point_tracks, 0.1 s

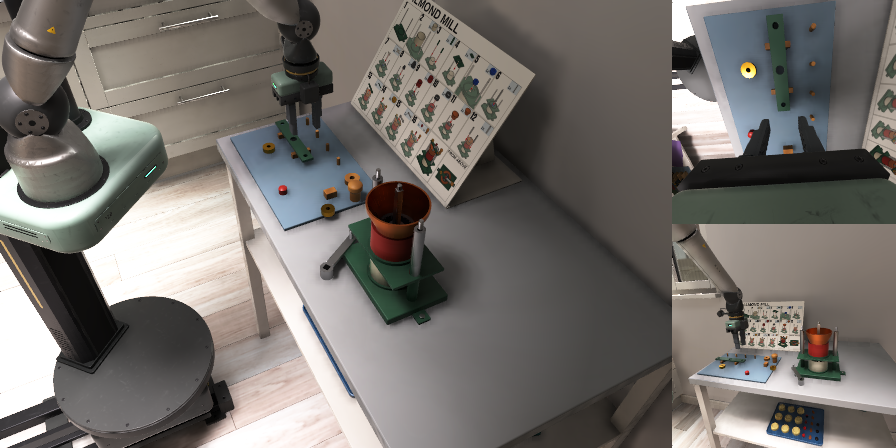R -64 -204 1189, 1 71 70, 90 -31 30, 40. Camera 806, -1 -71 -71
0: (300.8, 71.4, 1.105)
1: (290.3, 127.6, 1.180)
2: (317.2, 120.0, 1.198)

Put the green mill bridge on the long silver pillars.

0: (291.3, 70.6, 1.151)
1: (281.8, 124.6, 1.227)
2: (307.8, 117.4, 1.245)
